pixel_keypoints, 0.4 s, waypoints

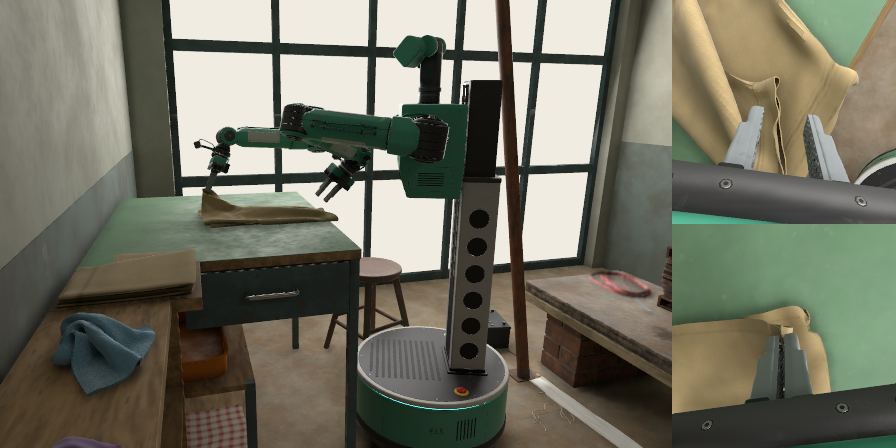R -477 -132 1842, -31 94 -10, -37 -3 93, 3. L -50 -105 1856, -66 73 16, 65 45 61, 36. Base. Camera 1225, 1 -97 -25

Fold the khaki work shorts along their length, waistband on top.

R383401500373446503372446497 L504421506488462504479451503 B500500500
